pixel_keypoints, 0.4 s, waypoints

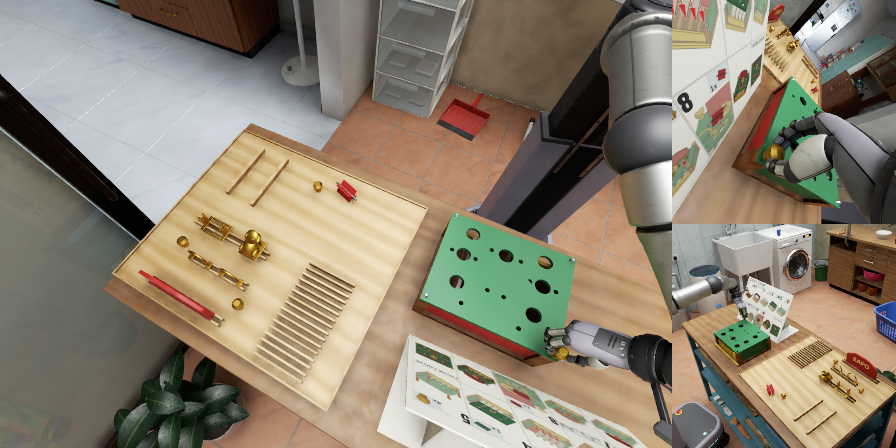R 390 223 582, 3 48 87, -77 -55 33, 18, tips 11 23 104, 19 53 105, 6 55 105, -9 37 47. Base. Camera 748, -3 -48 -88

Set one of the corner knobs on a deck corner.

R771672499728699502719680498t503511497i500494499m500494498r500500500 B500500500
